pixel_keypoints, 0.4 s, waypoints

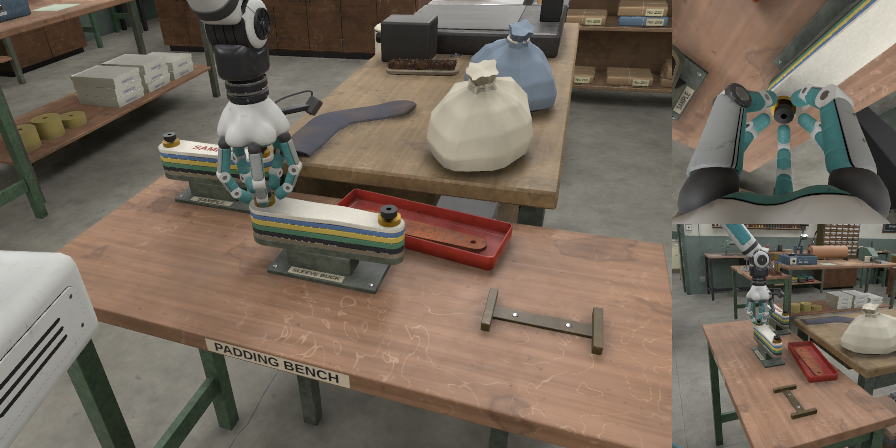R -115 -54 861, 7 85 53, -49 49 -72, 38, tips 0 -27 147, 26 -8 146, 16 22 147, -16 22 147, -25 -8 147. Base. Camera 1333, -6 -85 -53

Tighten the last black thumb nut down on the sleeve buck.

R415339501434439492418455509t500510500i490503500m495493500r506492500l508503500 B500500500
